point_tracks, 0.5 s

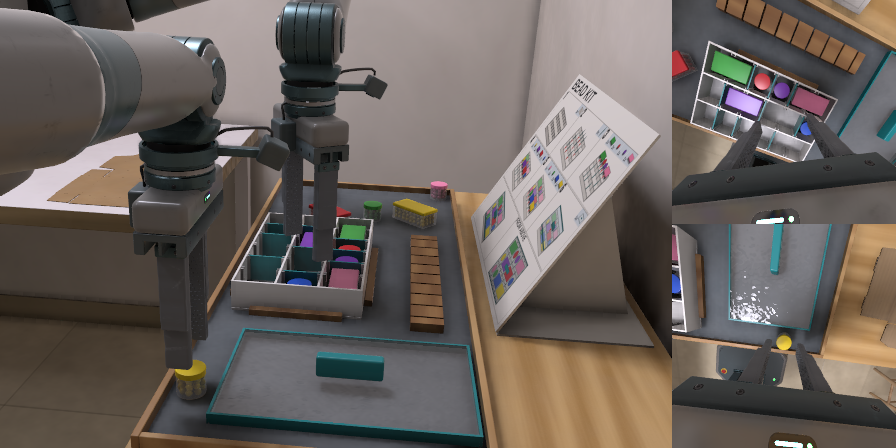R -147 115 732, -3 93 36, -10 35 -93, 45. L -38 18 964, -3 93 35, 44 33 -83, 84. Camera 1228, 4 -94 -35
0: (181.6, 226.7, 0.689)
1: (195.6, 324.1, 0.762)
2: (176.4, 357.2, 0.701)
10: (307.8, 147.1, 0.922)
11: (323.2, 251.2, 0.921)
12: (290.6, 223.6, 1.007)

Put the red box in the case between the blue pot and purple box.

0: (182.1, 226.0, 0.690)
1: (196.0, 323.6, 0.763)
2: (176.9, 356.5, 0.702)
10: (325.7, 118.7, 1.074)
11: (343.0, 207.3, 1.077)
12: (305.1, 187.7, 1.156)
